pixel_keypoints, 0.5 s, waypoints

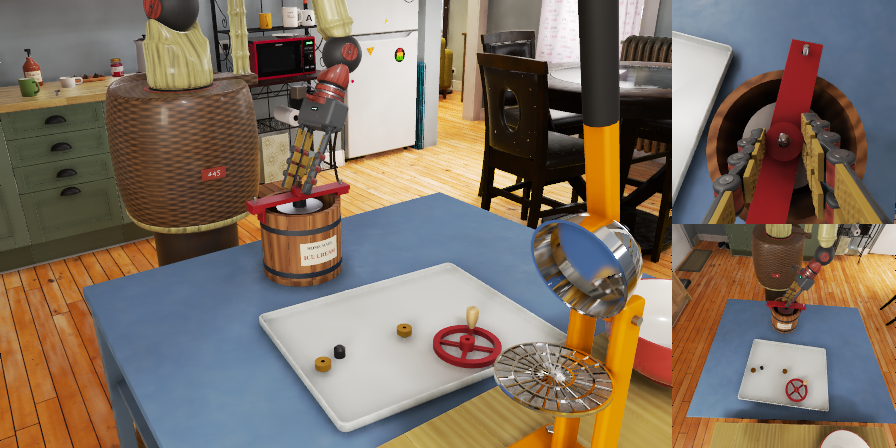R -73 -86 1222, -31 95 0, -72 -24 65, 33. Base. Camera 1435, -3 -92 -38

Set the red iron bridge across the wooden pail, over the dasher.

R482354500475442496452432505 B500500500
